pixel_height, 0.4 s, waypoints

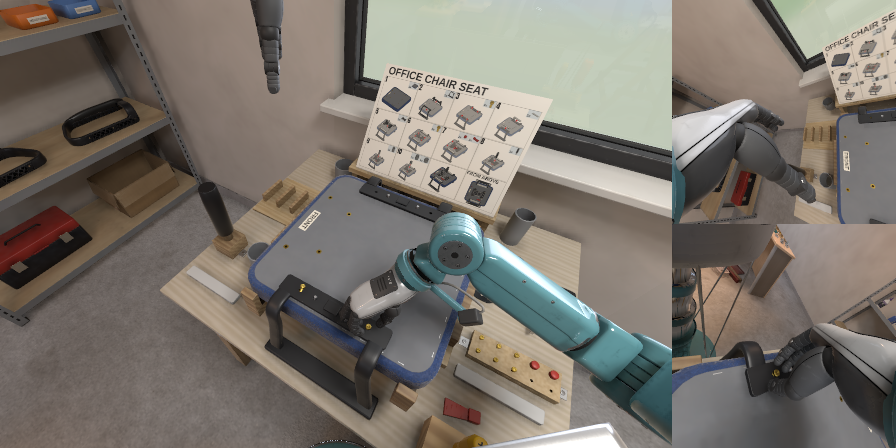R 59 505 213, 0 100 0, -99 0 -15, 22, tips 15 27 125, 24 65 126, 7 64 126. L -87 155 433, 0 100 0, 14 0 -99, 96, tips 15 12 123, 21 -106 124, 4 -106 125. Base. Camera 745, 0 75 67, 100 0 0

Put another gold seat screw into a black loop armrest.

R369322242500500500504t500499500i499503499m500503499
